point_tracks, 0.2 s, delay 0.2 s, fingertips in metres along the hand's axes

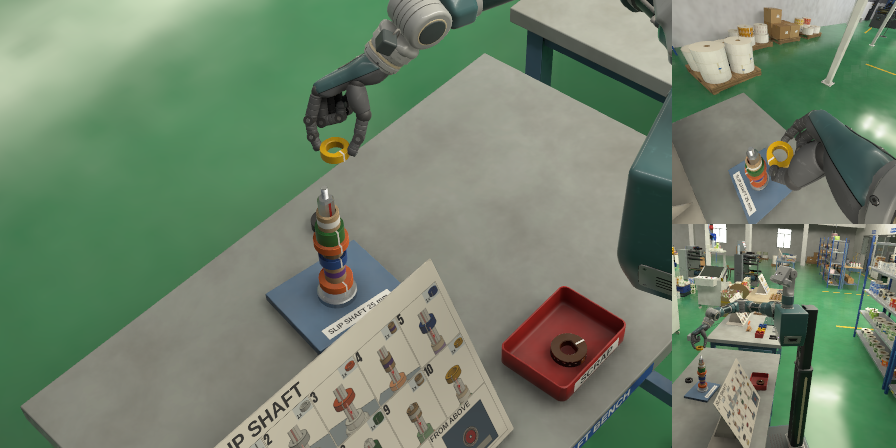R -2 -116 1627, -7 95 31, -95 -15 26, 24, tips 16 20 124, 16 73 125, 7 45 63, -10 43 56, -22 42 51. Base. Camera 1396, -8 -68 -73
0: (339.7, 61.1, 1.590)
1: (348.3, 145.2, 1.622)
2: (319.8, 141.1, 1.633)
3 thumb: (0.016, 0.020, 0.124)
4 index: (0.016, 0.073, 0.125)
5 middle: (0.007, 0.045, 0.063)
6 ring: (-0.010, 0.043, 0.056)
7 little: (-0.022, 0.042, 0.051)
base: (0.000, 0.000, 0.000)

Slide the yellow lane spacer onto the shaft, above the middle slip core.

0: (334.8, 72.1, 1.577)
1: (338.5, 155.8, 1.611)
2: (320.0, 153.2, 1.618)
3 thumb: (0.017, 0.037, 0.120)
4 index: (0.017, 0.057, 0.122)
7 little: (-0.021, 0.041, 0.052)
